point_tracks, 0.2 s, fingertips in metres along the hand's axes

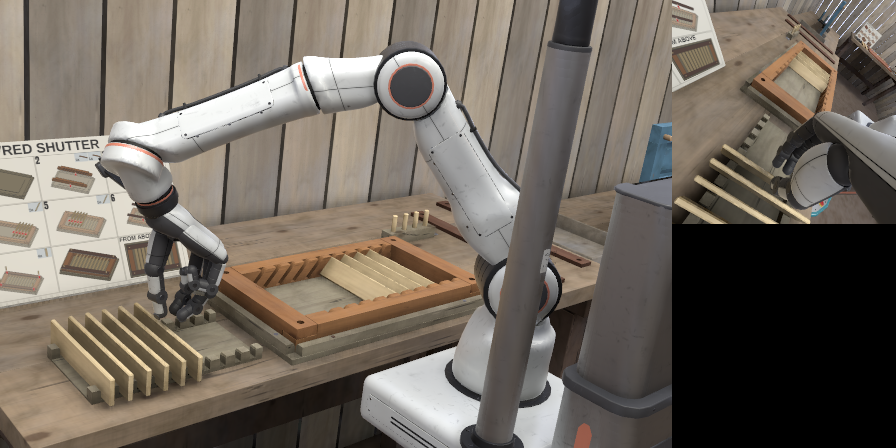R -272 137 1444, -24 95 21, 74 4 68, 13, tips 22 50 177, 34 83 178, 9 84 178, -14 57 94, -30 55 85. Base. Camera 725, 11 -94 -33
0: (185.8, 237.3, 1.419)
1: (162.1, 306.0, 1.433)
2: (179.2, 305.5, 1.455)
3 thumb: (0.022, 0.050, 0.177)
4 index: (0.034, 0.083, 0.178)
5 middle: (0.009, 0.084, 0.178)
6 ring: (-0.014, 0.057, 0.094)
7 little: (-0.030, 0.055, 0.085)
base: (0.000, 0.000, 0.000)

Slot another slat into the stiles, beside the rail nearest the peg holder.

0: (183.0, 245.9, 1.422)
1: (159.7, 314.3, 1.438)
2: (176.7, 313.5, 1.460)
